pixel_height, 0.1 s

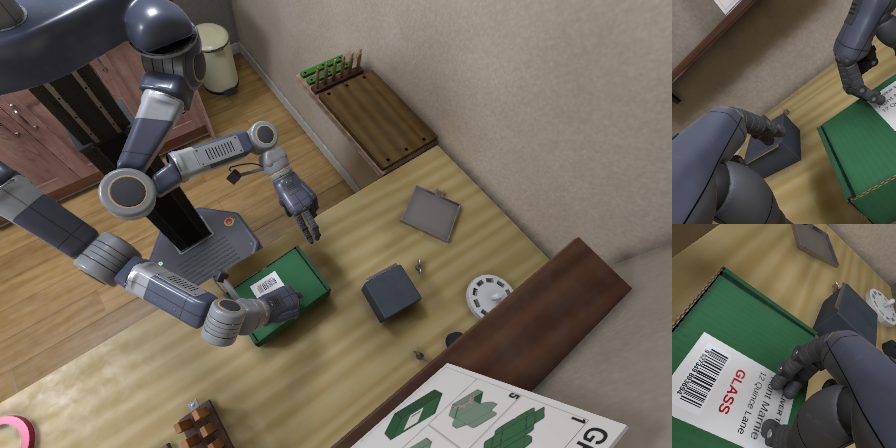R -74 859 168, 0 100 -1, 84 1 54, 27, tips 15 26 124, 24 68 125, 7 67 125, -10 41 66, -21 39 59. L -33 787 362, 22 94 -28, -57 35 74, 96, tips 15 12 123, 24 -105 125, 6 -106 126, -10 -40 66, -21 -39 59. Base. Camera 953, 7 90 42, 100 -7 0

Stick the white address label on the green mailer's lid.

R281305089500500501502t500501500i500500500m500505502r500500500l500500500 L309216172498500499500t500499500i500499500m500500500r500500499l500500499 B500500500
